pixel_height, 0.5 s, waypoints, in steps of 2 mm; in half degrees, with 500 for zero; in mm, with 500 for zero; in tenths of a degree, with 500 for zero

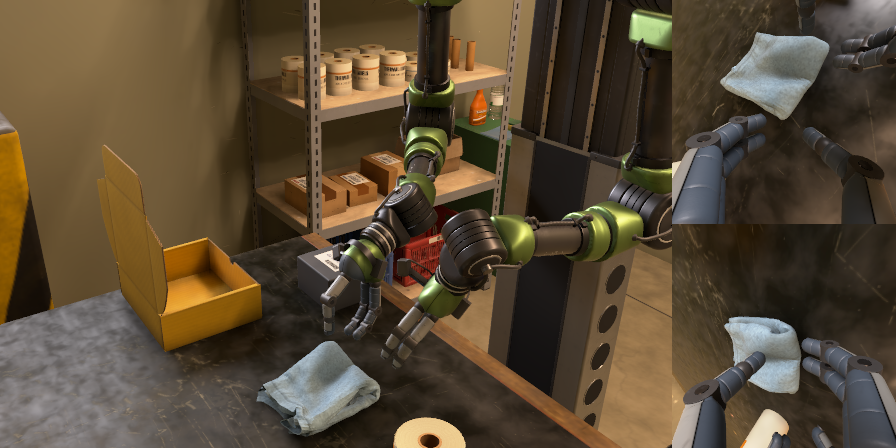R 11 689 1010, -31 88 -36, 71 47 53, 40, tips 0 -29 146, 12 28 147, -12 28 147. L 101 673 922, -54 84 -9, 40 34 85, 40, tips 0 29 146, 12 -28 147, -12 -28 147. Base. Camera 1612, 0 44 90, 100 0 0

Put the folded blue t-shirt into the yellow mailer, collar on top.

R339335453500500500501t500500500i500500500m500500500 L377361455495513501501t500500500i500500500m500500500 B500500500
